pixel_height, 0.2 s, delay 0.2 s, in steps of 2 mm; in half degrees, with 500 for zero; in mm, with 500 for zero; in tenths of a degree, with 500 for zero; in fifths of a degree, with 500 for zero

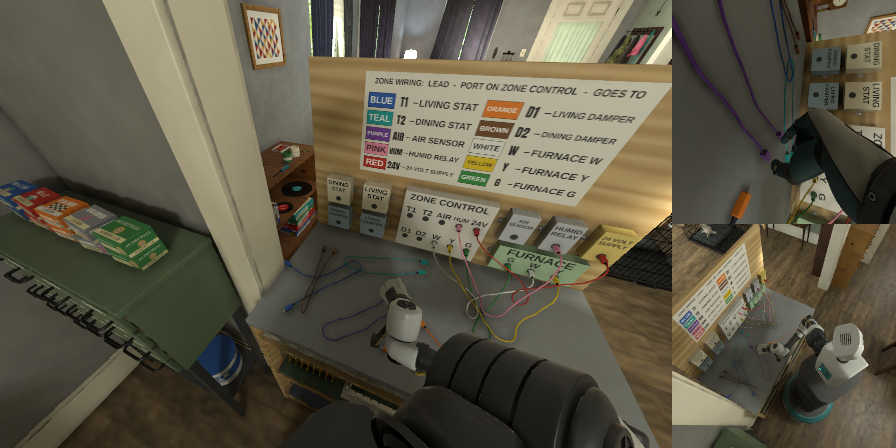R 209 657 421, 59 74 34, -50 0 87, 16, tips 15 25 124, 15 69 125, 6 43 74, -10 40 66, -21 39 60. Base. Head -38 39. Camera 1554, 0 63 77, 100 0 0

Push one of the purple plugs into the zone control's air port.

R403298440500497499501t500500500i500500500m500501500r500500500l501500500 E500500
